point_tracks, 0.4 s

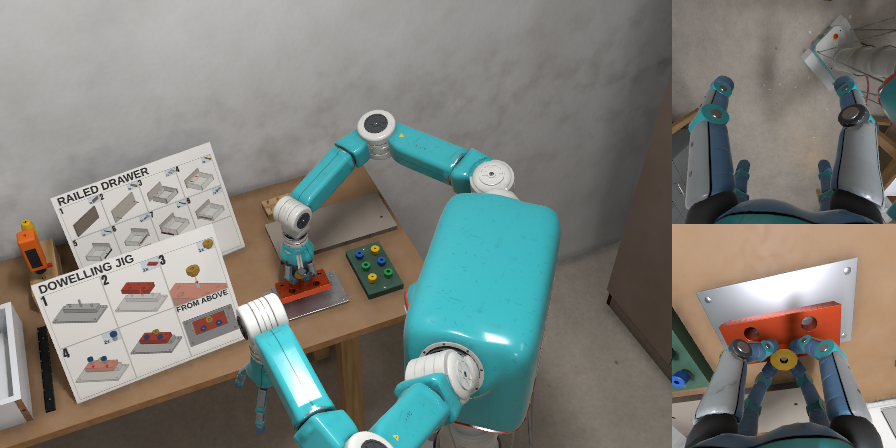R -90 128 1999, 5 71 71, -82 -38 44, 21, tips 0 -17 123, 17 0 123, 0 17 123, -17 0 123. L -107 304 1423, 5 71 70, 32 -68 66, 126, tips 0 73 123, 73 0 123, 0 -73 123, -73 0 123. Base. Camera 1560, -5 -71 -70
0: (295.1, 240.9, 1.914)
1: (305.9, 277.2, 1.990)
2: (292.8, 270.6, 2.008)
3: (0.000, -0.017, 0.123)
4: (0.017, 0.000, 0.123)
5: (0.000, 0.017, 0.123)
6: (-0.017, 0.000, 0.123)
10: (267.9, 352.9, 1.339)
11: (289.9, 360.3, 1.472)
12: (259.5, 427.3, 1.375)
13: (0.000, 0.073, 0.123)
14: (0.073, 0.000, 0.123)
15: (0.000, -0.073, 0.123)
16: (-0.073, 0.000, 0.123)
base: (0.000, 0.000, 0.000)

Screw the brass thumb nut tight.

0: (295.0, 240.9, 1.915)
1: (298.9, 278.0, 1.990)
2: (299.2, 270.0, 2.009)
3: (0.000, -0.005, 0.117)
4: (0.003, 0.000, 0.115)
5: (0.000, 0.001, 0.114)
6: (-0.002, 0.000, 0.115)
10: (267.9, 352.8, 1.339)
11: (289.9, 360.1, 1.471)
12: (259.4, 427.1, 1.375)
